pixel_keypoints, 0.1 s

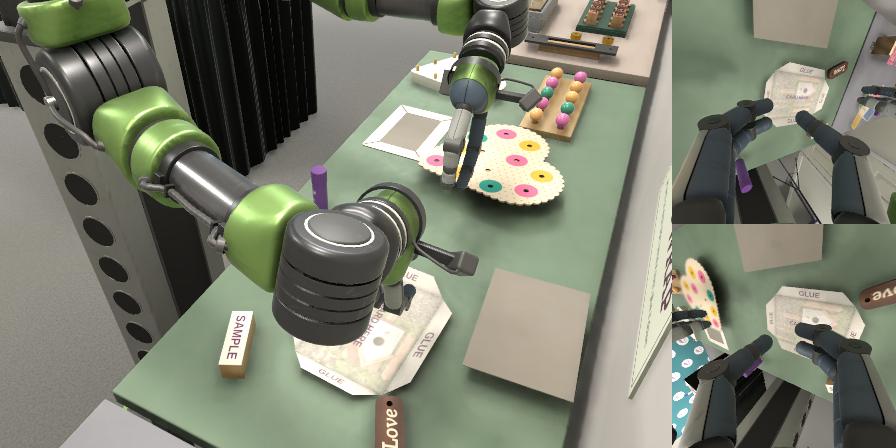R 74 50 618, 25 35 91, -34 90 -25, 25, tips 0 -21 145, 12 20 146, -12 20 146. L 155 -64 747, -19 96 20, -38 12 -92, 25, tips 0 22 146, 12 -20 147, -12 -20 147. Base. Camera 601, -3 -76 -65

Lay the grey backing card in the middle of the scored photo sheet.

R547549538571565532558625531t500499500i500500500m500500500 L633323527610457524616453528t500500500i500500500m500500500 B500500500
